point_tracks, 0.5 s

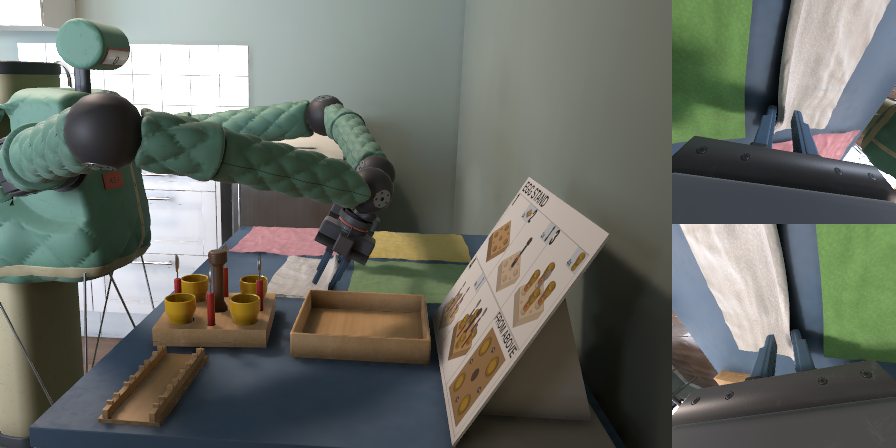R -23 115 1290, -44 87 24, 89 45 0, 22. L -2 71 1485, -43 87 24, -90 -45 -1, 22. Base. Camera 419, 2 -98 -22
0: (349.9, 228.6, 1.262)
1: (314.2, 275.7, 1.290)
2: (332.9, 285.0, 1.290)
10: (357.2, 208.5, 1.456)
11: (326.1, 249.8, 1.485)
12: (342.4, 257.8, 1.485)
base: (0.000, 0.000, 0.000)

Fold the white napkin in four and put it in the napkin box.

0: (361.9, 215.5, 1.252)
1: (325.2, 262.7, 1.282)
2: (345.4, 272.8, 1.282)
10: (367.3, 197.0, 1.448)
11: (335.5, 238.6, 1.476)
12: (353.0, 247.2, 1.477)
